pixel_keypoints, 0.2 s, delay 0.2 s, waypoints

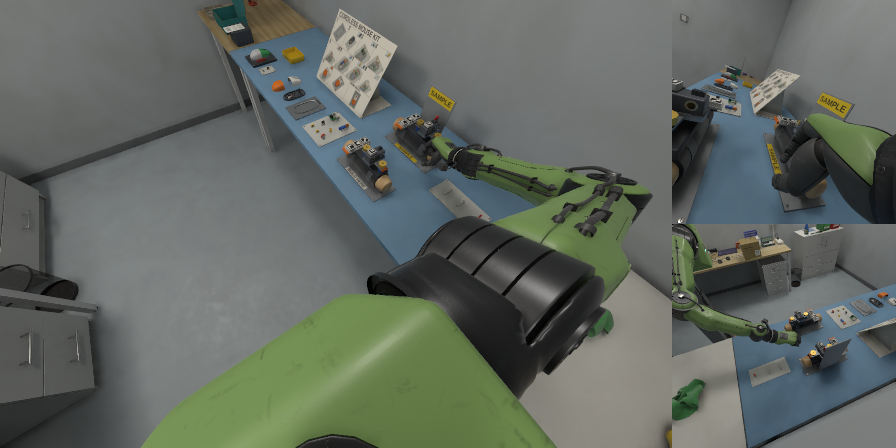R 317 -236 809, -24 16 96, -5 -99 15, 9, tips 15 30 124, 15 64 125, 6 43 75, -10 40 67. Base. Camera 705, 0 -48 -88

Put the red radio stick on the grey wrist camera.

R632396492609433485604419491t500500500i500501500m500500499r500500499 B500500500
